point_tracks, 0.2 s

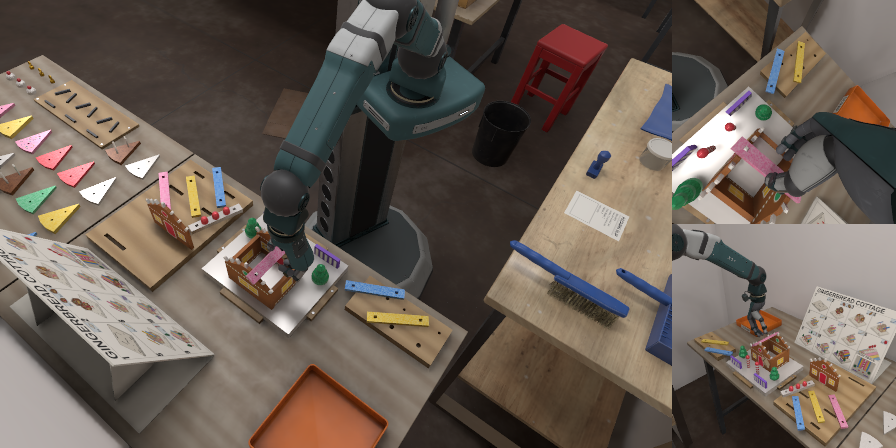R -115 65 940, -53 18 83, 60 77 22, 31, tips 15 24 125, 21 70 126, 4 70 125. Base. Camera 941, 7 -61 -79
0: (307.0, 247.0, 0.841)
1: (270.8, 245.4, 0.935)
2: (286.4, 264.1, 0.946)
3: (0.015, 0.024, 0.125)
4: (0.021, 0.070, 0.126)
5: (0.004, 0.070, 0.125)
base: (0.000, 0.000, 0.000)

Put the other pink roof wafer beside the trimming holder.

0: (303.2, 248.2, 0.853)
1: (268.0, 246.6, 0.947)
2: (283.3, 265.1, 0.958)
